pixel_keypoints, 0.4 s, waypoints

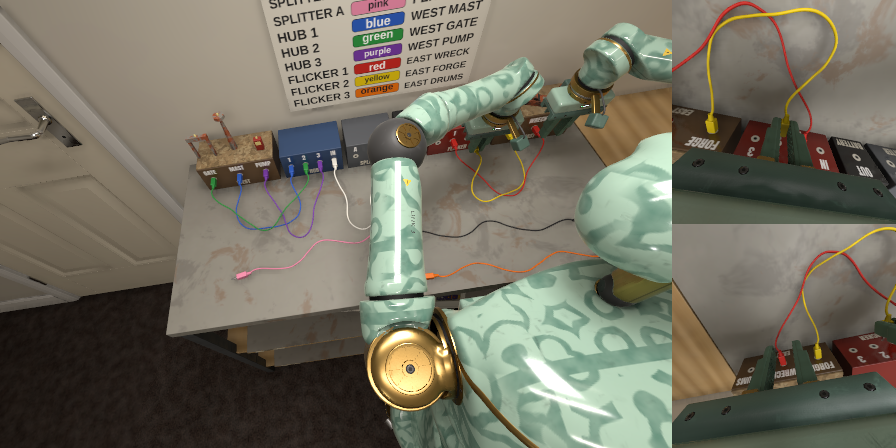R 504 -218 758, 8 38 92, -99 16 2, 24. L 347 -192 801, 7 32 94, -99 15 2, 11. Base. Camera 692, -9 -50 -86

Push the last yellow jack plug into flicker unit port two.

R745302500 L655344521632389518641388518 B500500500
